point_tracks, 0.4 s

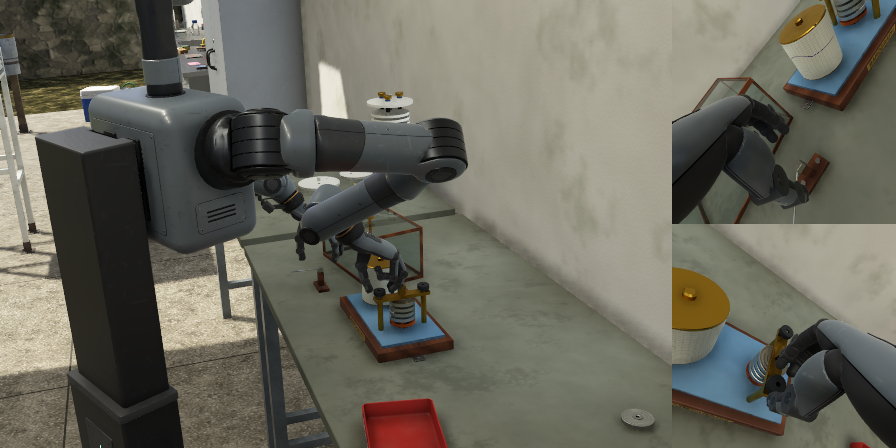R 94 131 1697, 5 94 34, 99 -8 7, 30, tips 17 23 124, 26 70 125, 6 70 124, -13 40 66. L -43 79 2004, 6 94 33, -98 0 18, 68, tips 17 -4 124, 27 -89 125, 6 -89 125, -16 -88 121. Base. Camera 837, -6 -94 -34
0: (377.3, 231.9, 1.656)
1: (367.4, 285.4, 1.695)
2: (390.8, 283.4, 1.698)
3: (0.017, 0.023, 0.124)
4: (0.026, 0.070, 0.125)
5: (0.006, 0.070, 0.124)
6: (-0.013, 0.040, 0.066)
10: (314.5, 209.2, 1.964)
11: (300.8, 254.1, 2.012)
12: (335.0, 254.3, 1.996)
13: (0.017, -0.004, 0.124)
14: (0.027, -0.089, 0.125)
15: (0.006, -0.089, 0.125)
16: (-0.016, -0.088, 0.121)
base: (0.000, 0.000, 0.000)

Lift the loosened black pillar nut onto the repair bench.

0: (376.4, 234.6, 1.659)
1: (368.1, 285.5, 1.710)
2: (389.5, 288.9, 1.687)
4: (0.025, 0.071, 0.124)
10: (314.7, 209.2, 1.963)
11: (300.9, 254.1, 2.011)
12: (335.1, 254.3, 1.995)
16: (-0.016, -0.089, 0.121)
